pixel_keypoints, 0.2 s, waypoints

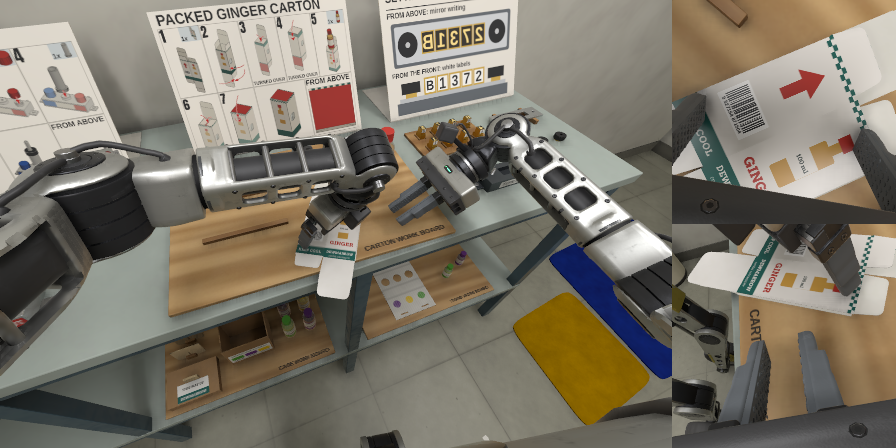R 117 -21 534, -78 57 28, -33 -74 59, 22. L -15 -1 551, -27 38 88, 70 -56 45, 110. Base. Head -9 51. Camera 452, 0 -63 -78

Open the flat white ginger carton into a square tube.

R621421500 L508458495518477493462525510 B500500500 E500499
